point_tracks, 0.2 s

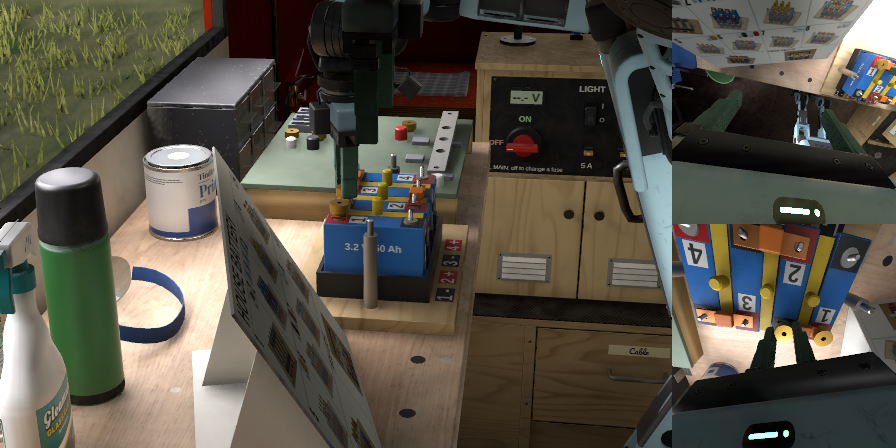R 13 -52 1471, 1 92 39, 23 37 -90, 23. L 39 -111 1102, 2 92 39, 17 -38 91, 110. Base. Camera 669, -2 -92 -39
0: (344.3, 96.4, 1.425)
1: (341.3, 178.2, 1.491)
2: (349.1, 189.3, 1.452)
10: (374.2, -9.5, 1.056)
11: (383.1, 93.4, 1.161)
12: (365.2, 131.7, 1.043)
base: (0.000, 0.000, 0.000)

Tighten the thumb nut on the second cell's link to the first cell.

0: (343.5, 96.4, 1.425)
1: (346.4, 180.9, 1.481)
2: (342.5, 186.2, 1.463)
10: (373.7, -9.0, 1.056)
11: (382.8, 93.8, 1.161)
12: (364.8, 132.1, 1.043)
